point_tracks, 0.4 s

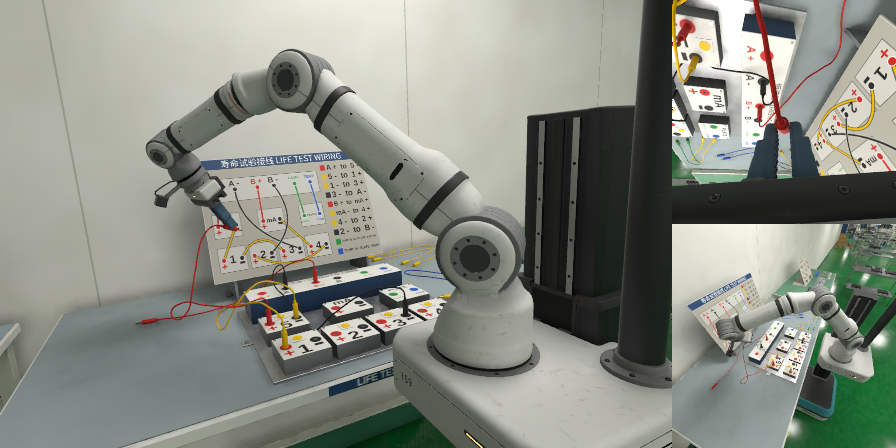R -263 -2 974, 48 73 48, -63 -9 77, 11. Base. Camera 421, -7 -98 -19
0: (197.2, 184.1, 0.916)
1: (231.2, 222.6, 0.962)
2: (226.0, 221.4, 0.986)
base: (0.000, 0.000, 0.000)

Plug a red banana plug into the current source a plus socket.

0: (210.2, 179.6, 0.927)
1: (234.8, 224.6, 0.949)
2: (234.6, 223.3, 0.968)
